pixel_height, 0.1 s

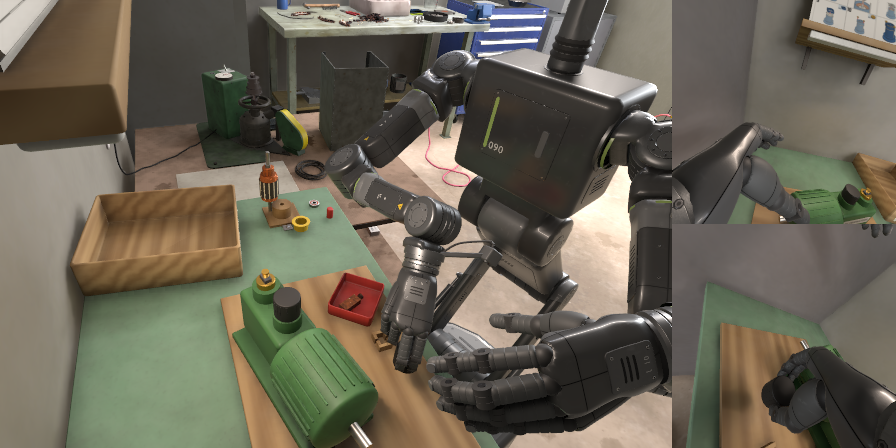R 153 576 417, -5 100 -8, -30 -9 -95, 36, tips 15 22 124, 24 73 125, 6 72 125, -10 42 57, -22 41 51. L 150 320 242, -64 58 51, 72 20 67, 96, tips 15 12 123, 21 -106 124, 4 -106 125, -13 -107 122, -28 -104 102. Base. Camera 670, 3 60 80, 100 -6 0

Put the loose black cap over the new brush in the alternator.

R406332136488486508485t502528492i498485497m500488496r500501499l500500499 L473343349500500500500 B500500500
